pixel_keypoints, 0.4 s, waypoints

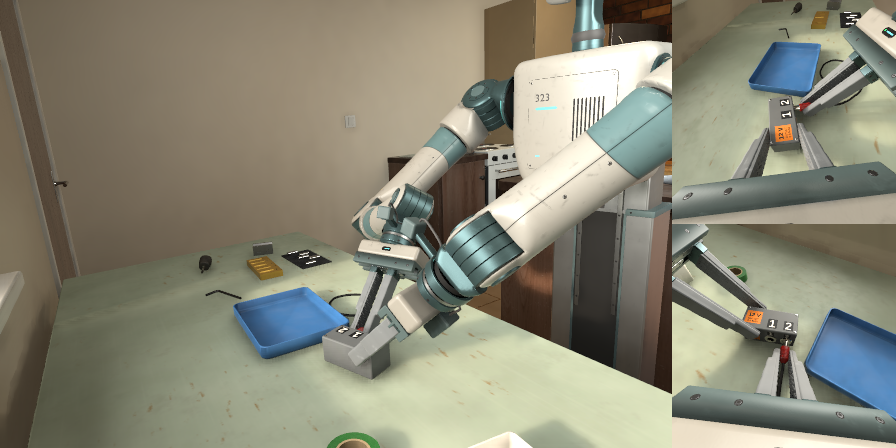R 46 188 758, -39 86 -33, -75 -9 65, 16. L 53 189 668, -47 62 63, 66 -23 71, 50. Camera 380, -8 -97 -23

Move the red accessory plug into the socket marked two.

R545570487526665493516661480 L578624503548666503524691518
